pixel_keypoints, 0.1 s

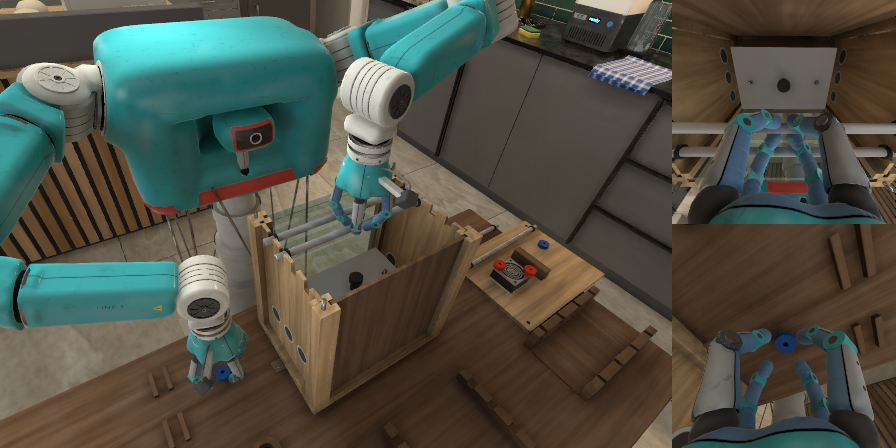R -198 248 660, -7 75 66, -76 -46 45, 42, tips 0 -28 123, 27 0 123, 0 28 123, -27 0 123. L 35 -2 605, -7 75 66, -19 64 -75, 13, tips 0 13 122, 13 0 121, 0 -13 122, -13 0 122. Base. Camera 650, 7 -75 -66

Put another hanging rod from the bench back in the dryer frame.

R376652500399729498374692502t500500500i500500500m500501499r500500500 L530401500520503508522491492t500493496i491501495m501510495r510501495 B500500500
